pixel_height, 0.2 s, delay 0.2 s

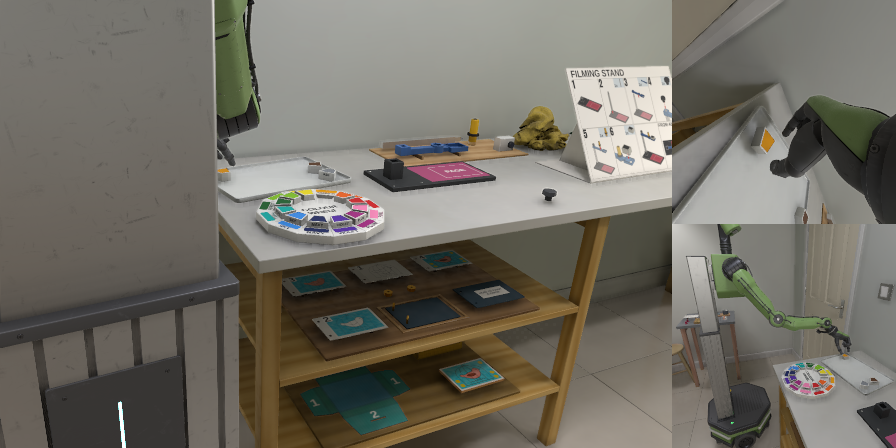R -246 426 1428, 42 85 32, -61 0 79, 28, tips 15 17 124, 15 77 125, 6 44 74, -10 40 66. Base. Camera 488, 2 38 93, 100 -6 0

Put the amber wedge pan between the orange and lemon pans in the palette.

R221158057500498500501t500500500m500500500r500500500 B500500500
